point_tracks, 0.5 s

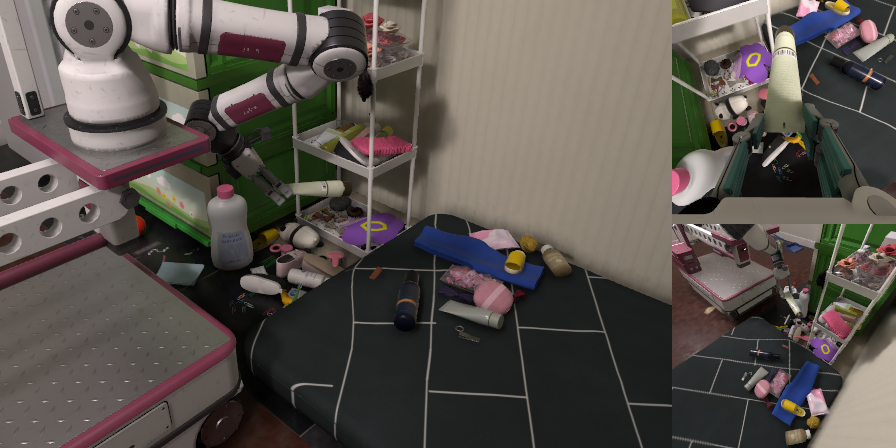R -136 -82 1385, 56 53 64, 39 51 -77, 45. Camera 973, 0 -85 -52
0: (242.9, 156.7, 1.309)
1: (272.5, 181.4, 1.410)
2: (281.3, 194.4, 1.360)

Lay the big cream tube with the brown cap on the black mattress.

0: (256.6, 198.4, 1.278)
1: (289.9, 228.8, 1.359)
2: (290.0, 242.6, 1.311)
